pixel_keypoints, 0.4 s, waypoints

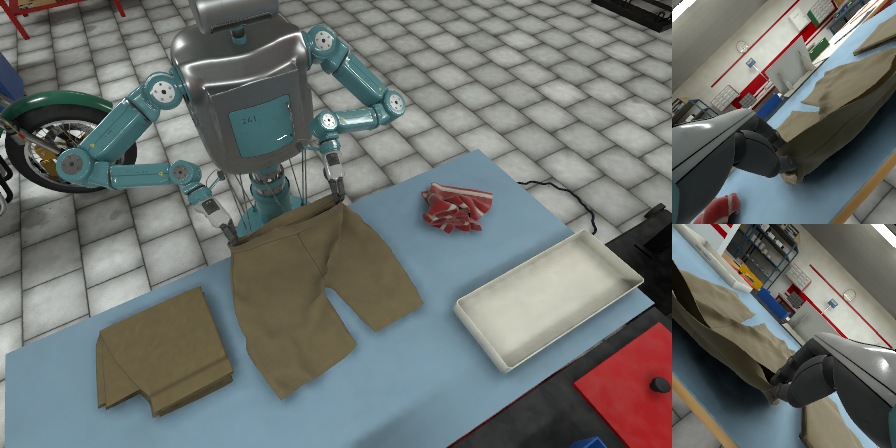R -291 47 1032, 23 77 59, 57 39 -72, 0, tips 12 36 124, 21 46 124, 8 49 126. L 2 -81 1120, 12 82 56, -28 -52 81, 0, tips 15 -40 125, 21 -50 125, 4 -48 126. Base. Camera 956, -2 -59 -81

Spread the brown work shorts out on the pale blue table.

R379473500t506530487i497484491m497489493 L494406500499456503501462497t504468485i499519490m501511494
